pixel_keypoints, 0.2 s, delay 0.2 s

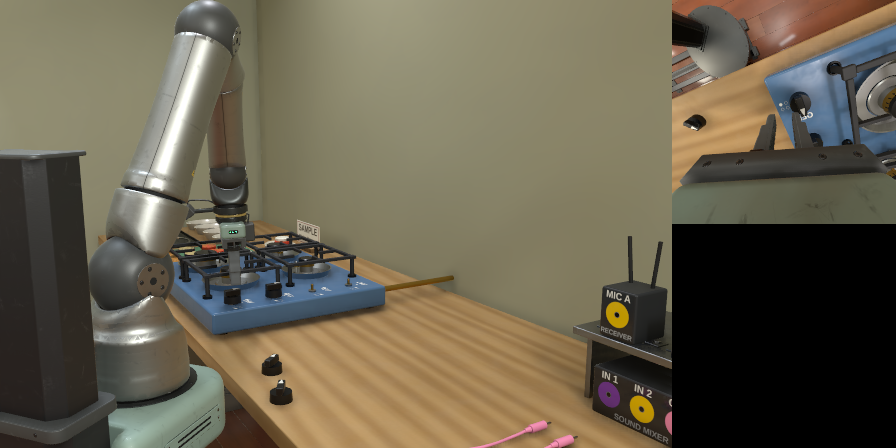R -210 111 1331, 4 98 18, -22 -17 96, 23. Base. Camera 1307, -1 -99 -17

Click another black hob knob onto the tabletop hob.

R404507454403600449417591451 B500500500
